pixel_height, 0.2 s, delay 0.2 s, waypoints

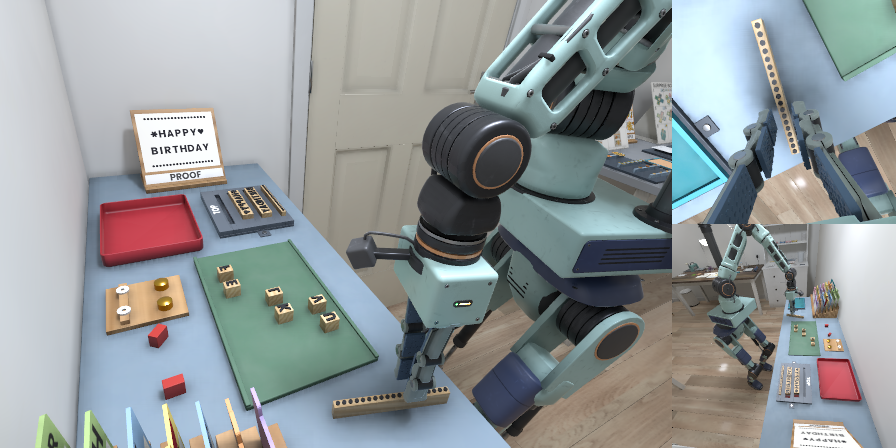R 126 371 312, 0 100 0, -20 0 98, 20. Base. Camera 427, 4 48 87, 100 -9 0

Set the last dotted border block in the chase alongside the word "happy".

R407383041500499499500 B500499500
